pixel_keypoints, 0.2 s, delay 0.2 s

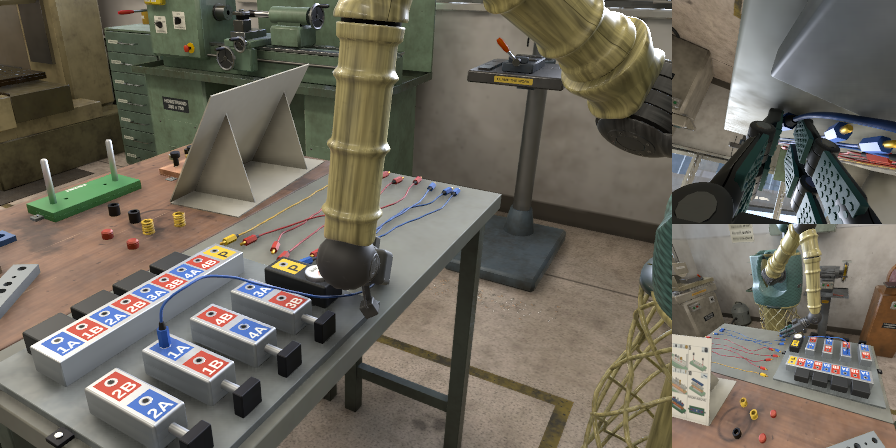R 78 81 1053, 27 13 95, -95 -12 28, 14. Camera 548, -1 -91 -42

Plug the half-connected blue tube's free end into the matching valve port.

R521519482544536483533534480
